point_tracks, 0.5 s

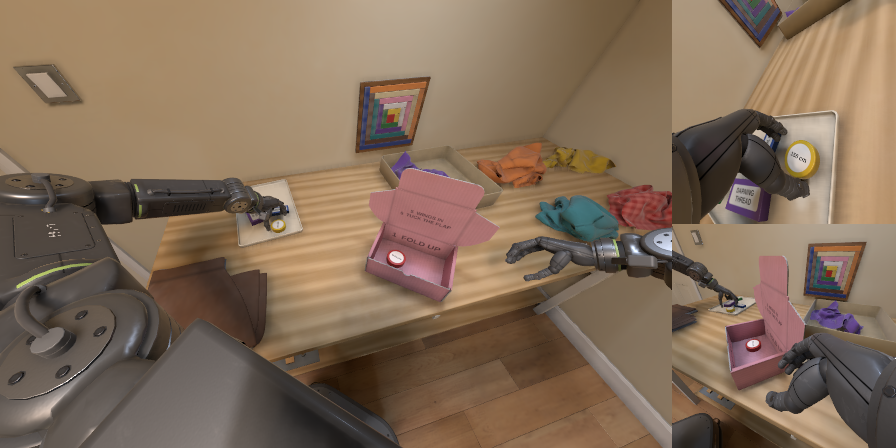R 410 98 498, -60 67 43, -33 -70 63, 34, tips 13 16 104, 18 63 105, 3 63 105, -11 63 102, -23 65 92. L -201 -13 749, 0 67 74, -45 66 -60, 67, tips 13 0 104, 20 -80 106, 5 -79 105, -9 -34 55, -18 -32 50. Base. Head 27 48. Camera 1388, 0 -67 -74
0: (576.9, 231.5, 0.446)
1: (529.8, 277.2, 0.481)
2: (509.3, 257.2, 0.515)
3: (0.013, 0.016, 0.104)
4: (0.018, 0.063, 0.105)
5: (0.003, 0.063, 0.105)
6: (-0.011, 0.063, 0.102)
7: (-0.023, 0.065, 0.092)
10: (266.4, 191.2, 0.660)
11: (266.5, 227.8, 0.723)
12: (282.4, 210.9, 0.775)
13: (0.013, 0.000, 0.104)
14: (0.020, -0.080, 0.106)
15: (0.005, -0.079, 0.105)
16: (-0.009, -0.034, 0.055)
17: (-0.018, -0.032, 0.050)
base: (0.000, 0.000, 0.000)
head: (0.469, 0.837)

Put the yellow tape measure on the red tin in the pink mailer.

0: (576.9, 231.6, 0.446)
1: (529.8, 277.2, 0.481)
2: (509.2, 257.2, 0.515)
5: (0.003, 0.062, 0.105)
6: (-0.011, 0.062, 0.102)
7: (-0.024, 0.065, 0.092)
10: (270.0, 196.1, 0.676)
11: (271.4, 229.8, 0.745)
12: (283.7, 216.2, 0.786)
13: (0.013, -0.009, 0.104)
14: (0.020, -0.072, 0.106)
15: (0.005, -0.070, 0.105)
